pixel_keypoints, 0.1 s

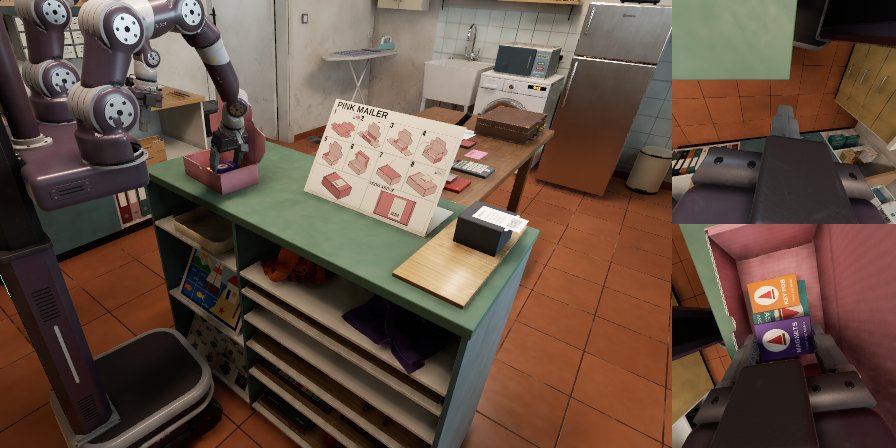R -350 -190 1274, -32 67 67, 69 -32 65, 74. L -643 -322 1343, -21 92 34, -67 12 -74, 0. Base. Camera 551, 4 -87 -50

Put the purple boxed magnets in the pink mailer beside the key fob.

R395373508378423511401414505 B500500500
